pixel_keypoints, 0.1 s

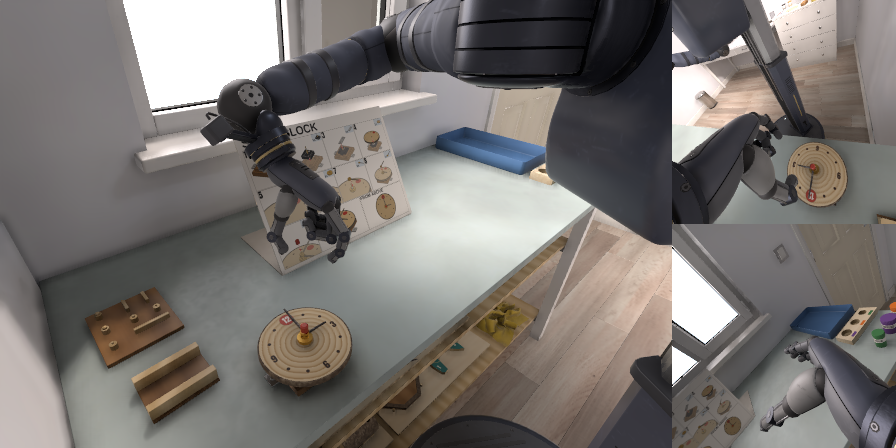R 555 -214 805, -93 14 35, 25 -48 84, 96, tips 15 -12 123, 21 106 124, 4 106 125, -13 107 122, -28 104 102. L -41 44 516, -7 95 30, -96 -14 23, 39, tips 13 -9 116, 15 -84 117, 6 -43 74, -10 -40 66, -21 -39 60. Base. Camera 497, 0 -85 -52

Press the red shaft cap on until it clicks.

R812336500 L475416501452536498488545500t502500500i499500499m500500500r500500500l500500500 B500500500
